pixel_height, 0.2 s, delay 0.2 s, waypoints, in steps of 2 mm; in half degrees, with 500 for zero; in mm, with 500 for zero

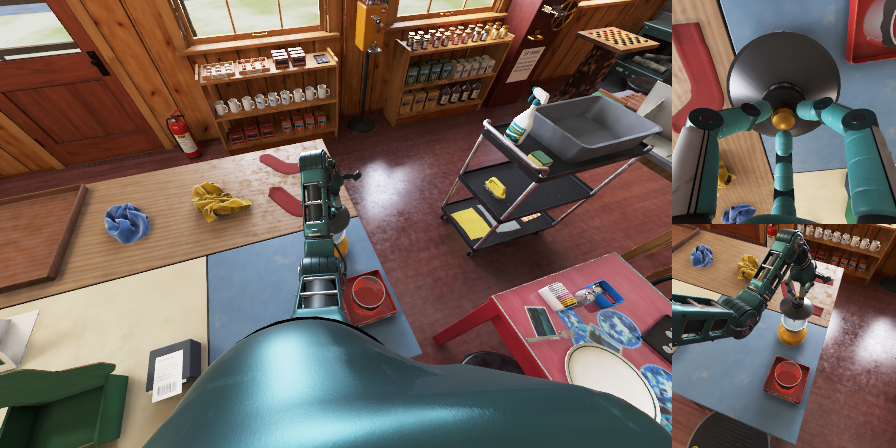R -26 628 523, 0 100 -1, -35 -1 -94, 30, tips 0 -23 152, 20 12 152, -20 12 152. Camera 1710, 0 81 58, 100 0 0

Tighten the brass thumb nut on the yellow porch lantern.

R327205541501477500503t500498501i501501501m499501501
